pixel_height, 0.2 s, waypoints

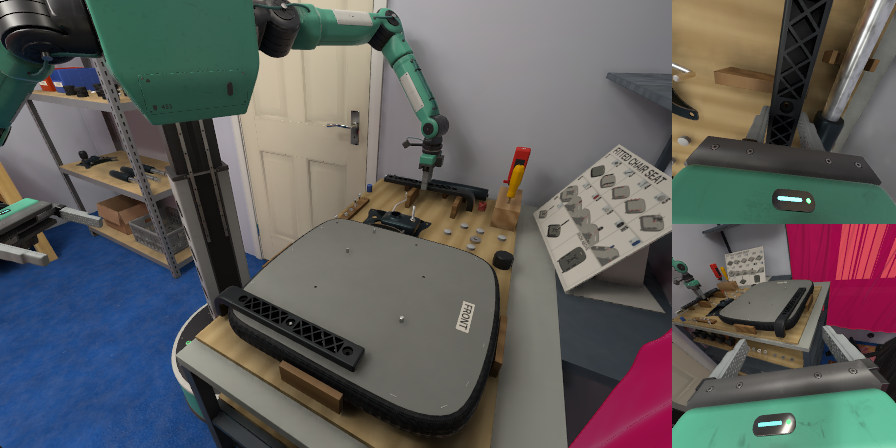R -486 294 456, 96 26 -7, -8 1 -100, 110. L 332 446 1041, 0 100 0, 50 0 87, 41. Base. Camera 523, -1 51 86, 100 1 0

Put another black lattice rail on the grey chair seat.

R069237229500500500500 L425182083500500500490 B500500500
